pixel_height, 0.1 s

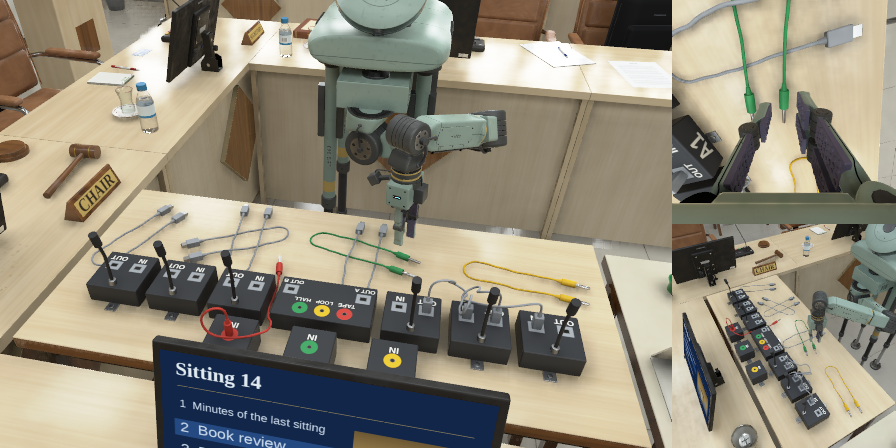R 161 753 981, 4 100 -2, 49 0 87, 28. Base. Camera 827, 1 60 80, 100 -1 0

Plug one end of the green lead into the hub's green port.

R398242042497500494500 B500500500
